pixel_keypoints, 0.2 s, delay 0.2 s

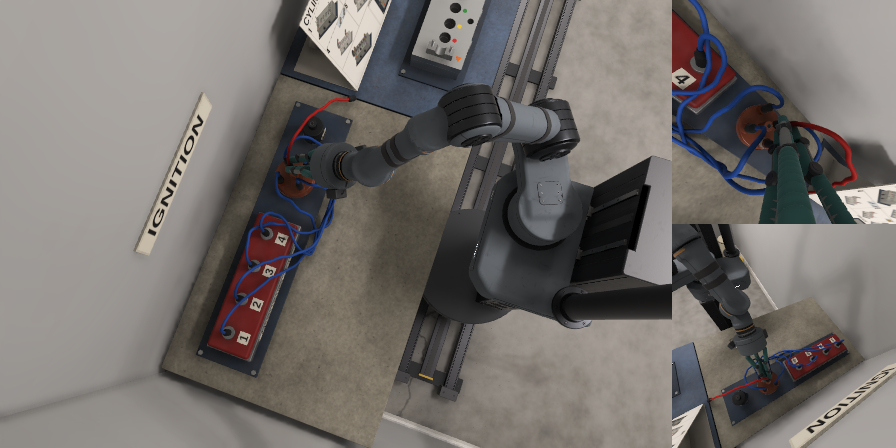R -101 -141 1308, -60 -9 79, -73 -35 -59, 13. Base. Camera 2286, -2 -18 -98

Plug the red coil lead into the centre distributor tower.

R487413504462415501455411507 B500500500
